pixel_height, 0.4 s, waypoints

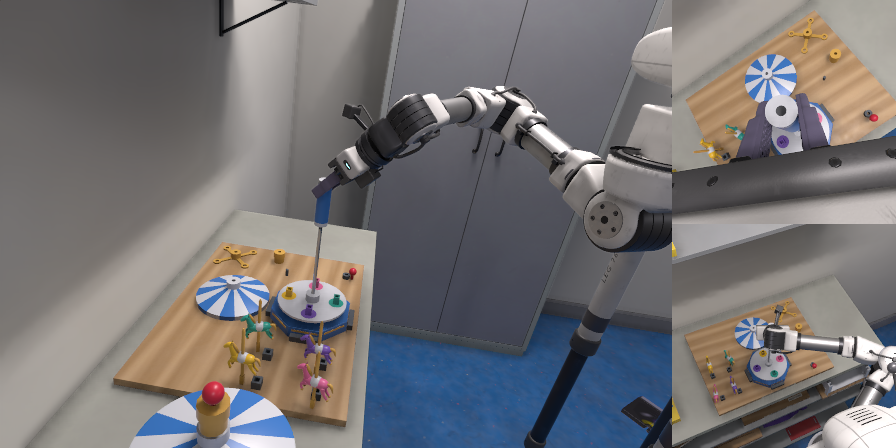R 10 289 776, -58 74 34, 50 0 86, 25. Base. Camera 611, 5 42 91, 99 -12 0

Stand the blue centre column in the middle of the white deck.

R322193311500500500497 B500500500
